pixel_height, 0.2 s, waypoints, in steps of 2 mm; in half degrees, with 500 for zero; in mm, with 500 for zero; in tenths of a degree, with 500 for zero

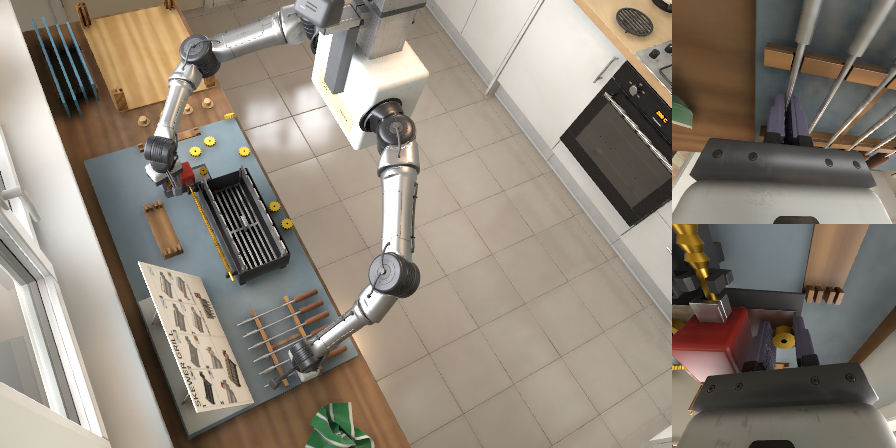R -299 1514 922, 0 100 0, -74 0 -67, 24. L 151 1598 370, 0 100 0, -46 0 89, 5. Base. Camera 2454, 14 87 47, 99 -16 0

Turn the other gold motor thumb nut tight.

R166181470500555500510 L300368428500500500496 B500500500
